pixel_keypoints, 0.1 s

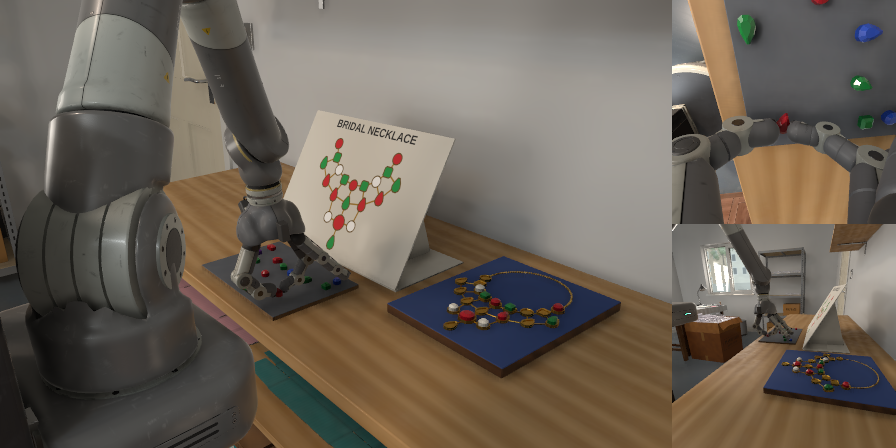R -102 120 1073, 9 92 39, 85 -27 44, 6, tips 0 -17 158, 30 119 162, 0 13 160, -30 119 162. Camera 1324, -3 -93 -36

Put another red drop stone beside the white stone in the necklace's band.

R441497497445592498455587494t500502499i500500500m500497499r500501499
